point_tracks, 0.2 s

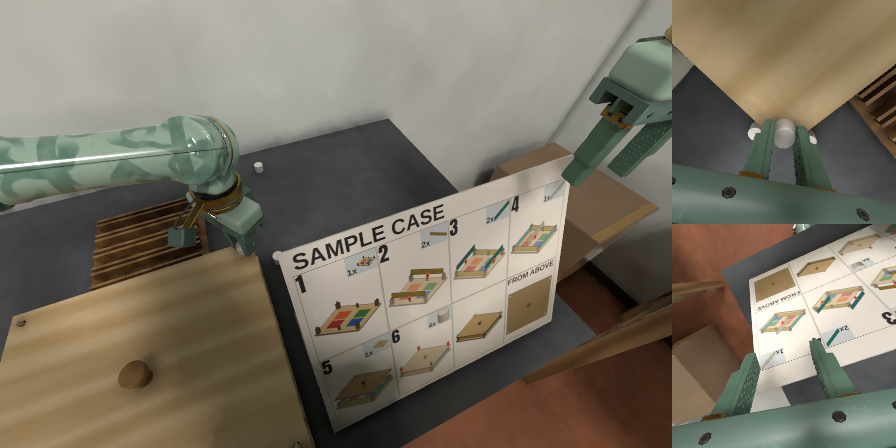R 291 -62 315, 1 62 78, -97 19 -14, 52. L -168 38 516, 0 62 78, -84 -42 33, 20. Base. Head 0 52. Camera 517, 0 -62 -79
0: (711.8, 45.6, 0.221)
1: (627.2, 161.4, 0.320)
2: (572.1, 172.0, 0.310)
10: (220.7, 197.8, 0.422)
11: (233.1, 239.0, 0.523)
12: (249.6, 249.0, 0.509)
base: (0.000, 0.000, 0.000)
head: (-0.001, 0.906)

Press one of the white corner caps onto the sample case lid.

0: (709.7, 45.5, 0.222)
1: (626.2, 161.0, 0.321)
2: (571.3, 171.6, 0.311)
10: (222.2, 200.4, 0.427)
11: (238.2, 243.1, 0.525)
12: (246.4, 248.0, 0.518)
